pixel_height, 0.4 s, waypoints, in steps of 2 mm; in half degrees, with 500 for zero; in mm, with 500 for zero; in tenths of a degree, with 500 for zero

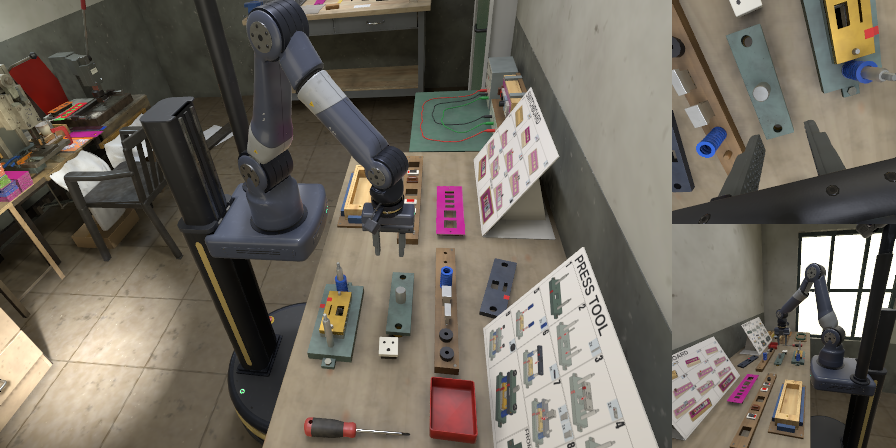R 45 680 735, -1 100 0, -98 -1 19, 43. Base. Camera 1680, -7 62 78, 99 12 0

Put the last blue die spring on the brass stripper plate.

R448260475500500499500 B500500500
